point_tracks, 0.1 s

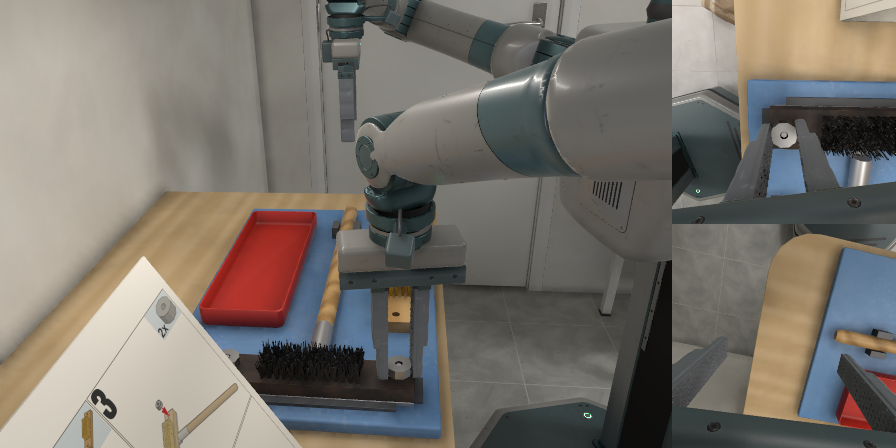R 26 -195 1156, 4 90 44, -6 44 -89, 128. L 72 160 679, 4 90 44, -100 6 -2, 27. Camera 505, -4 -90 -44
0: (346.3, 60.7, 1.103)
1: (349.7, 112.7, 1.222)
2: (346.7, 135.1, 1.090)
10: (398.8, 273.0, 0.626)
11: (377.6, 364.1, 0.679)
12: (418.3, 361.6, 0.680)

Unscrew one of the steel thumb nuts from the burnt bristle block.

0: (346.4, 60.8, 1.103)
1: (349.7, 112.8, 1.223)
2: (346.7, 135.1, 1.090)
10: (398.5, 272.7, 0.626)
11: (372.6, 364.1, 0.679)
12: (422.9, 360.9, 0.680)
